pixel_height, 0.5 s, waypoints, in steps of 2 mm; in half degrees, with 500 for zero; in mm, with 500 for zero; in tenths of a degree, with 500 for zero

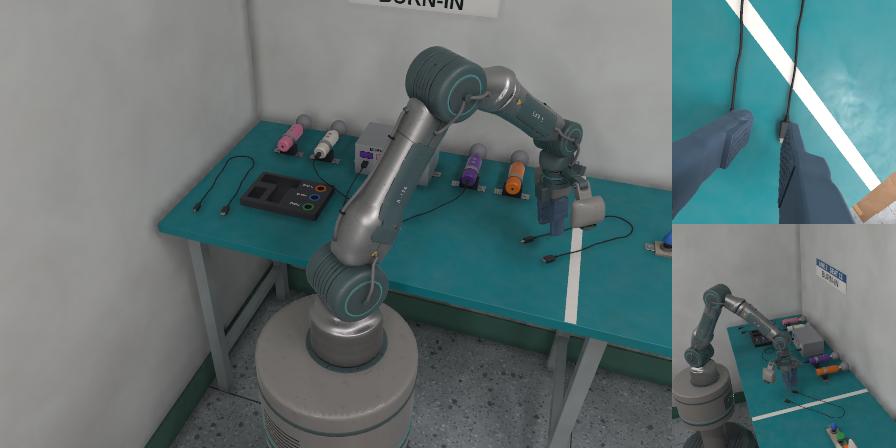R 508 859 1093, 18 98 -4, 25 -8 -96, 32. Base. Camera 1724, -1 61 79, 100 1 0

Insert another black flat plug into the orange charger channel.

R558240420481487513500 B500500500
